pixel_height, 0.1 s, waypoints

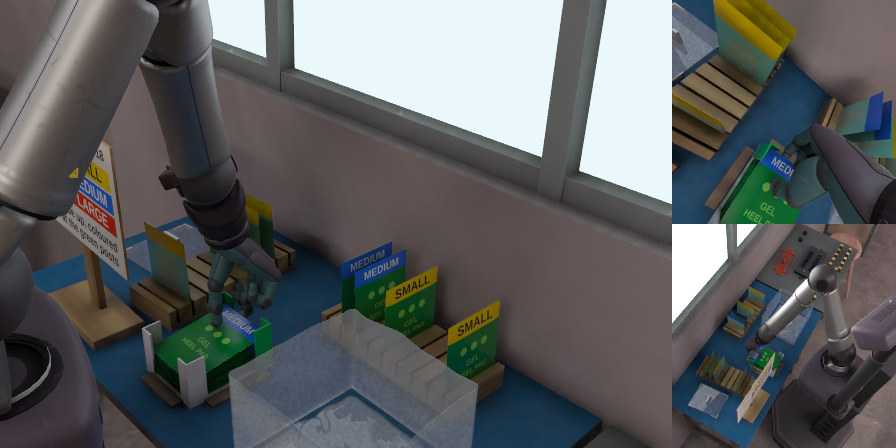R -143 649 928, -26 93 -24, 69 36 63, 14, tips 15 26 124, 15 68 126, 7 42 72, -10 40 66, -21 40 58. Base. Camera 707, 0 48 88, 100 -1 0

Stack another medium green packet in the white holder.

R236315053501500499499t500500500i500500500m500501501r500500499l500499501 B499500500
